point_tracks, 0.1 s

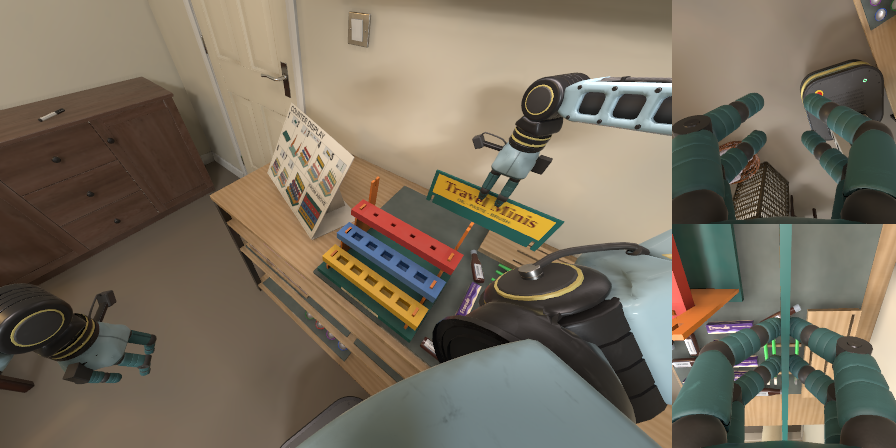R 366 -64 567, 1 66 75, 66 -57 49, 0, tips 19 -7 130, 19 8 131, -19 8 131, -19 -7 130. L -389 265 461, -1 68 73, 97 -18 17, 31, tips 19 23 131, 19 -24 131, -19 -24 131, -19 24 131. Base. Head -33 48. Camera 627, 0 -67 -74
0: (519.9, 150.2, 0.476)
1: (489.8, 197.9, 0.562)
2: (492.6, 193.4, 0.571)
3: (0.019, -0.007, 0.130)
4: (0.019, 0.008, 0.131)
5: (-0.019, 0.008, 0.131)
6: (-0.019, -0.007, 0.130)
10: (83.3, 341.9, 0.373)
11: (145.7, 358.4, 0.466)
12: (115.8, 365.7, 0.457)
13: (0.019, 0.023, 0.131)
14: (0.019, -0.024, 0.131)
15: (-0.019, -0.024, 0.131)
16: (-0.019, 0.024, 0.131)
base: (0.000, 0.000, 0.000)
head: (-0.583, 0.837)

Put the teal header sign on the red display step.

0: (495.6, 134.8, 0.460)
1: (467.9, 186.3, 0.545)
2: (471.3, 182.0, 0.555)
3: (0.019, 0.017, 0.115)
4: (0.019, -0.027, 0.105)
5: (-0.019, -0.027, 0.105)
6: (-0.019, 0.026, 0.106)
10: (82.9, 342.1, 0.373)
11: (145.7, 358.5, 0.465)
12: (115.6, 365.9, 0.457)
15: (-0.019, -0.023, 0.131)
